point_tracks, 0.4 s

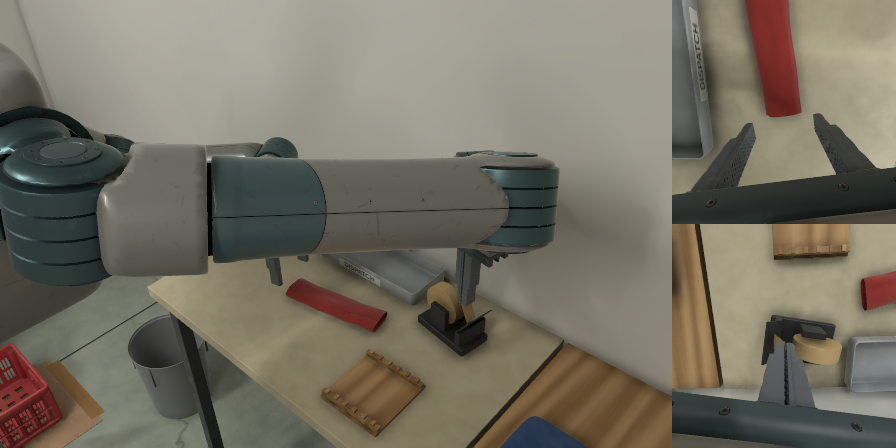R 235 130 1163, 6 81 58, -59 -44 68, 2. L -97 91 1354, 6 81 58, -56 51 -65, 80. Base. Camera 916, -6 -81 -58
0: (469.1, 242.3, 1.093)
1: (469.2, 298.0, 1.155)
2: (460.6, 291.8, 1.170)
10: (282.9, 219.8, 1.284)
11: (274.2, 279.5, 1.322)
12: (302.9, 253.2, 1.387)
base: (0.000, 0.000, 0.000)

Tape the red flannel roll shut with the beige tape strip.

0: (470.1, 222.6, 1.071)
1: (469.8, 280.2, 1.134)
2: (461.7, 274.6, 1.148)
10: (282.9, 219.8, 1.284)
11: (274.3, 279.4, 1.322)
12: (303.0, 253.2, 1.387)
